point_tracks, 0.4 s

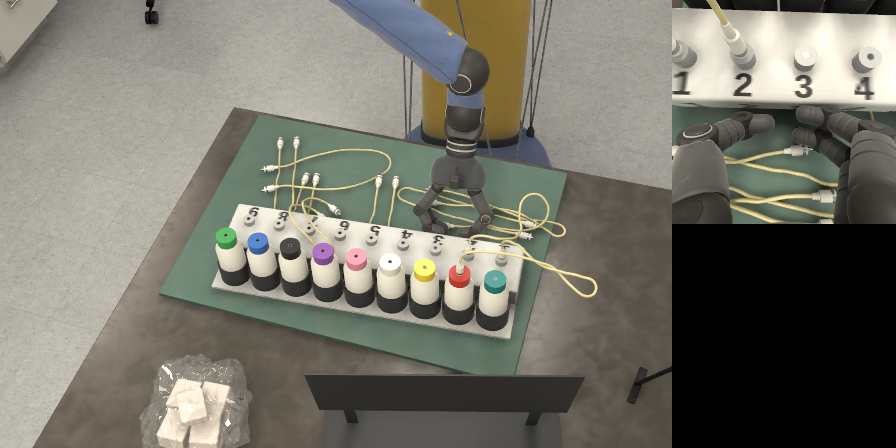R 238 24 1925, -6 93 37, -95 -16 25, 22, tips 0 -23 159, 15 23 158, -15 21 160. Base. Camera 1548, -8 -64 -77
0: (456.5, 179.8, 1.881)
1: (460.5, 236.4, 1.919)
2: (440.3, 233.0, 1.930)
3: (0.000, -0.023, 0.159)
4: (0.015, 0.023, 0.158)
5: (-0.015, 0.021, 0.160)
base: (0.000, 0.000, 0.000)

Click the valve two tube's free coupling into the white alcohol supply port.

0: (458.9, 193.9, 1.854)
1: (460.8, 251.1, 1.892)
2: (441.3, 246.8, 1.904)
3: (0.000, -0.024, 0.158)
4: (0.015, 0.020, 0.162)
